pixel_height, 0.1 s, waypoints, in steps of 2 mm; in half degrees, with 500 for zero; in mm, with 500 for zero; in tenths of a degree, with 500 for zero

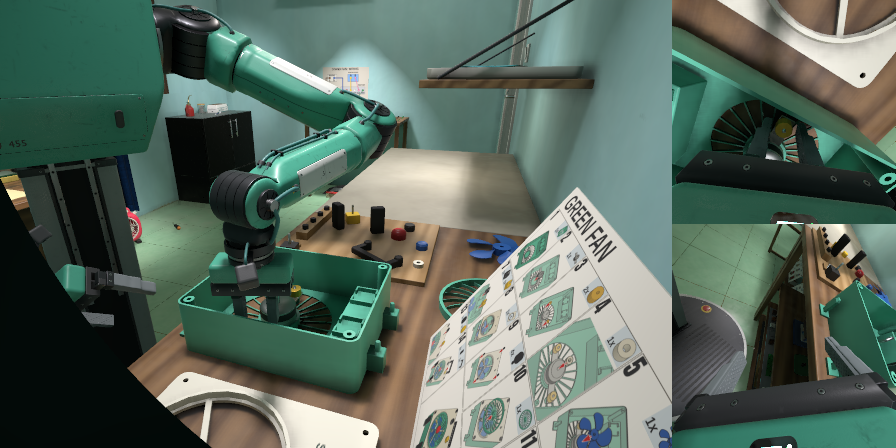R -360 361 541, 53 57 63, 79 -61 -11, 110. L -121 361 473, 0 100 0, -100 0 1, 33. Base. Camera 1153, 0 37 93, 100 1 0

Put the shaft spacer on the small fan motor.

R125304396500500500500 L257320403500499500500 B500500500
